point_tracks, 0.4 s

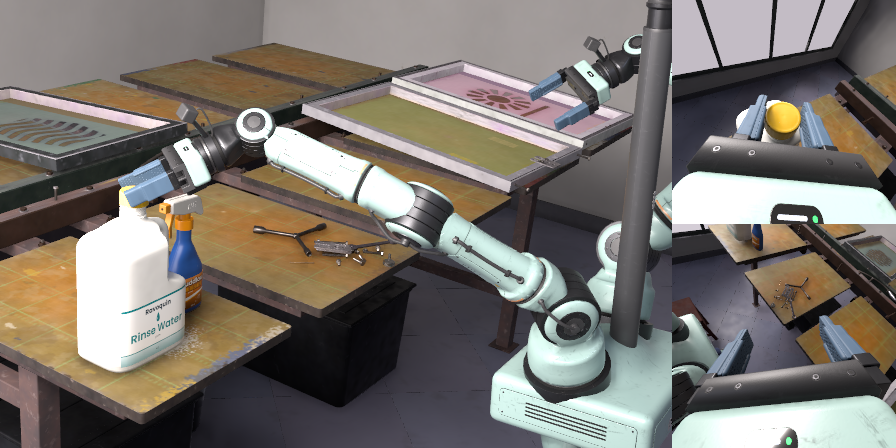R 445 -244 2094, -86 50 2, -37 -66 65, 94. L -329 -54 1600, -89 43 -16, -34 -38 86, 47. Camera 868, 8 -92 -37
0: (596.4, 78.0, 2.092)
1: (560.9, 123.2, 2.058)
2: (533.1, 91.3, 2.131)
10: (198.0, 157.8, 1.619)
11: (126.6, 182.2, 1.629)
12: (133.5, 196.9, 1.571)

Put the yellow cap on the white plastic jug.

0: (595.9, 77.9, 2.092)
1: (560.5, 123.2, 2.057)
2: (532.7, 91.2, 2.131)
10: (196.1, 160.0, 1.622)
11: (125.5, 186.0, 1.627)
12: (131.4, 198.3, 1.578)
